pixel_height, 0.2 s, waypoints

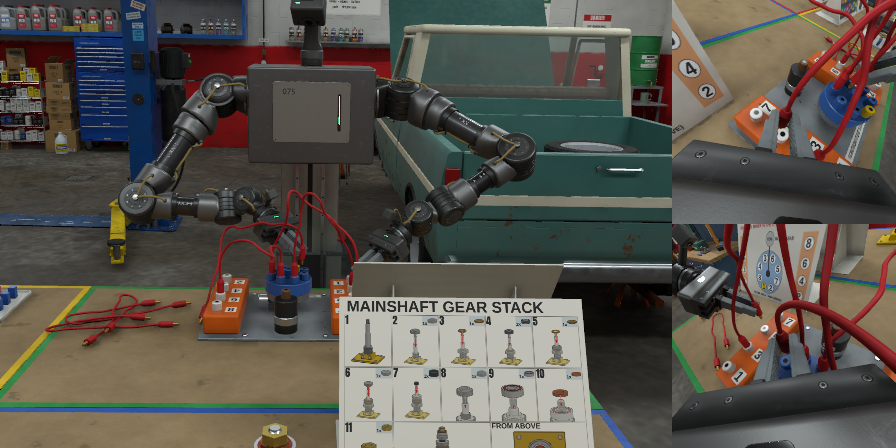R -83 522 1667, 65 44 -62, -69 0 -73, 15. L 69 556 1617, -72 53 -44, -53 -1 85, 15. Base. Camera 697, 1 26 96, 100 -2 0

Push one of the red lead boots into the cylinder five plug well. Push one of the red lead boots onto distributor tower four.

R299251168500500500485 L358271134500500500485 B500500500
